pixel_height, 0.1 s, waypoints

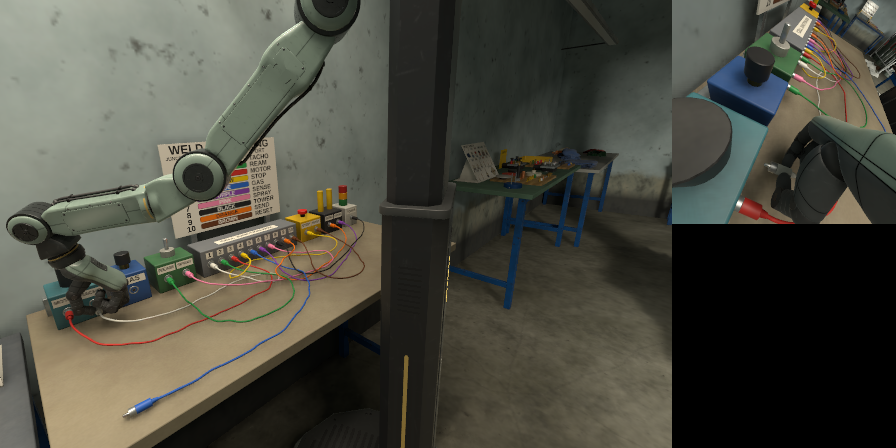R -588 428 678, -28 95 -12, 77 29 57, 1, tips 22 41 128, 25 68 130, 8 54 76, -14 51 68. Base. Camera 458, -1 30 95, 100 3 0

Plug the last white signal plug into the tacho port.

R096311031497506501499t502515493i503487492m500500500r500499500 B500500500
